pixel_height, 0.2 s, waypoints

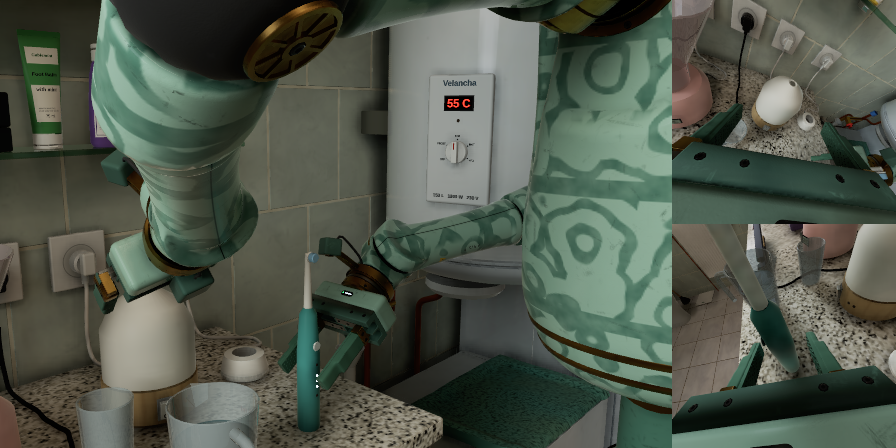R -35 320 725, -56 58 -59, -72 1 69, 60. L -188 180 643, -39 49 78, 78 -27 56, 110. Camera 398, 0 19 98, 100 0 0

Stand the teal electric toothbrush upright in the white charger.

R307368078500501500464 L159277218
